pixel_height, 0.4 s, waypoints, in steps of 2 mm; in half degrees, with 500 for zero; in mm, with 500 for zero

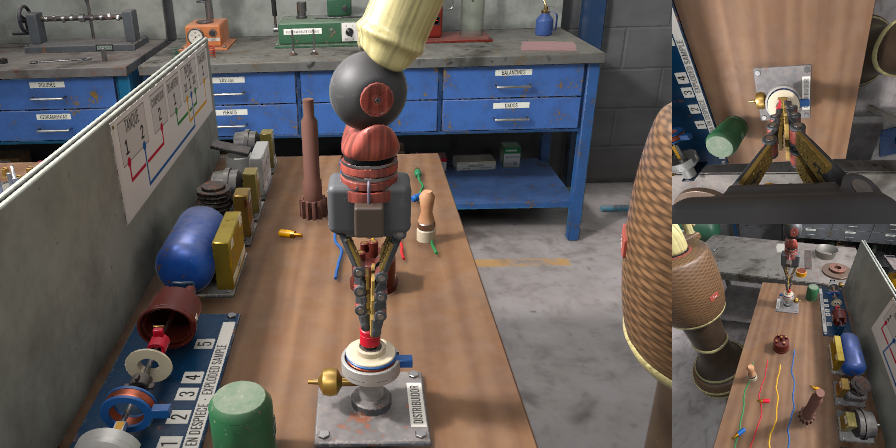R 28 448 717, 0 100 0, 100 0 -5, 0. Camera 1391, -1 41 91, 100 3 0

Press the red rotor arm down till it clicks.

R372331459499499501500
